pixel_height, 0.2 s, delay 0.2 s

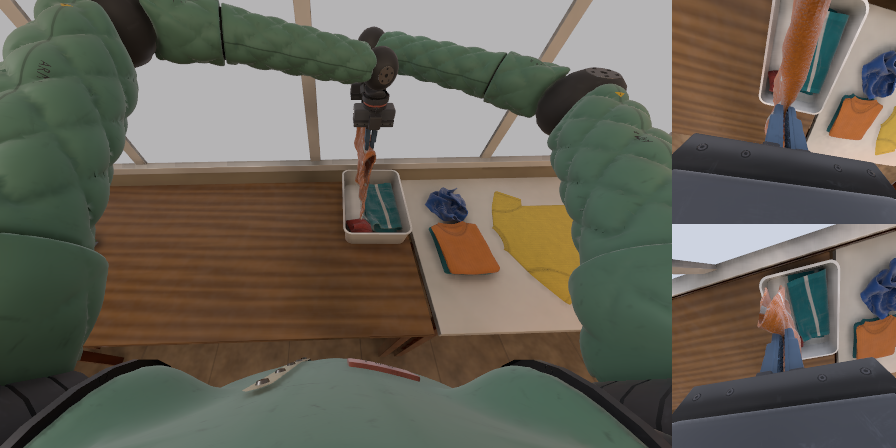R 104 412 790, 0 100 0, 100 0 0, 5. L 105 412 623, 0 100 0, 100 0 1, 5. Base. Head 0 52. Camera 795, 0 80 61, 100 0 0

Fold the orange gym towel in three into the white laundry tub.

R367126352500500500495 L372153352500500500495 B500500500 E500499
